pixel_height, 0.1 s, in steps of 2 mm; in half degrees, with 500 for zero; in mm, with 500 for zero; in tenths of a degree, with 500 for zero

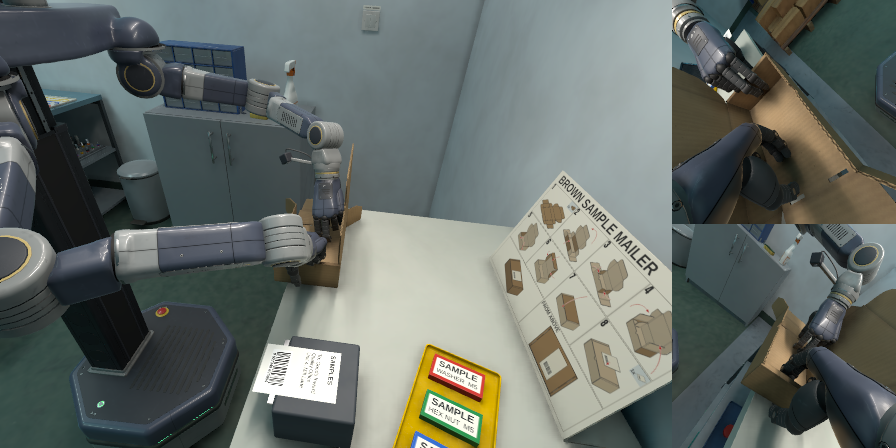R -48 483 523, 6 99 14, 14 -14 98, 36, tips 15 22 124, 24 72 126, 7 73 125, -10 40 63, -21 40 57. L 4 496 703, 16 96 22, 6 -23 97, 36, tips 15 -21 125, 24 -70 124, 6 -73 126, -10 -40 66, -22 -39 60. Base. Camera 1319, 3 56 83, 100 -6 0

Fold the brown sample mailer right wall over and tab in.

R300271417500500500501t500500500i500500500m499500500r500500504l500500502 L325233401505500500514t500500499i504472501m500499500r500500500l500500500 B500500500
